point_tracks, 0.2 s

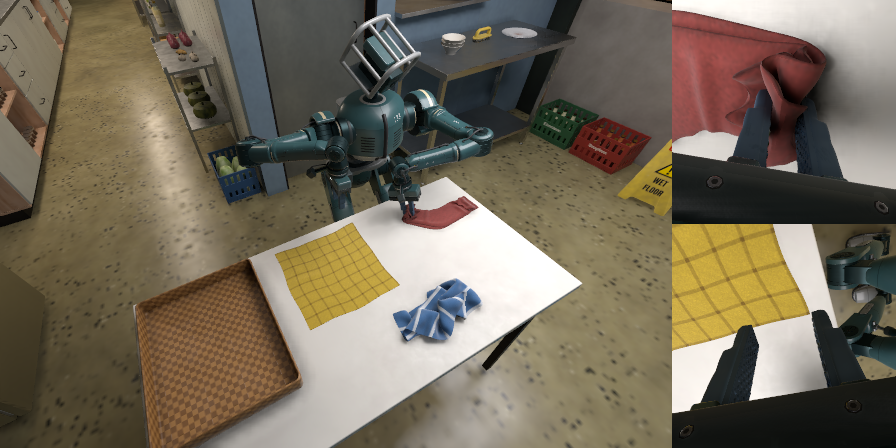R 9 -80 1095, 3 68 74, -37 -68 64, 42. L 284 -46 1248, 30 74 60, -86 -6 51, 19. Base. Camera 1700, -4 -69 -72
0: (336.8, 171.9, 1.007)
1: (341.2, 205.5, 1.075)
2: (334.4, 194.1, 1.115)
10: (402.3, 186.5, 1.176)
11: (402.9, 211.0, 1.258)
12: (412.5, 211.4, 1.238)
base: (0.000, 0.000, 0.000)

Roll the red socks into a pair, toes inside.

0: (336.9, 172.0, 1.007)
1: (341.2, 205.6, 1.075)
2: (334.5, 194.1, 1.115)
10: (403.3, 187.7, 1.176)
11: (404.9, 212.2, 1.256)
12: (412.6, 212.5, 1.241)
